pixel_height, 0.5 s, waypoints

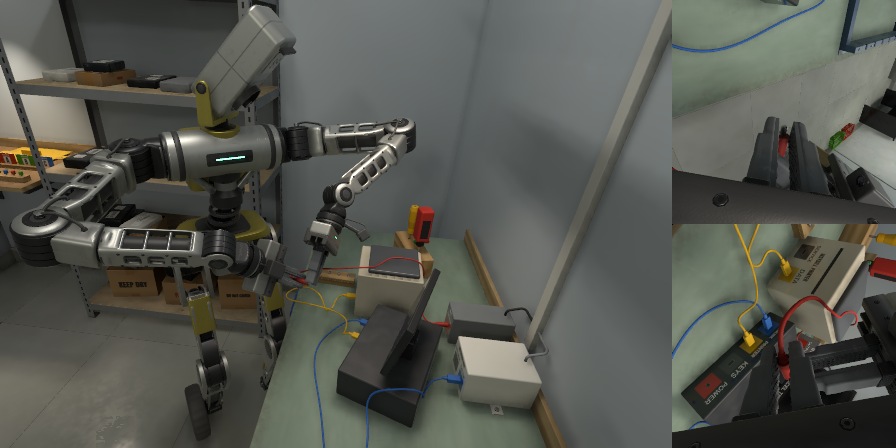R -59 509 673, 69 60 40, 25 -71 66, 11. L -27 502 670, -25 71 -66, -26 -70 -66, 11. Base. Camera 697, 3 47 88, 100 -5 0

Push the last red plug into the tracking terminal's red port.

R297279188500500500489 L311278196500500500523 B500500500
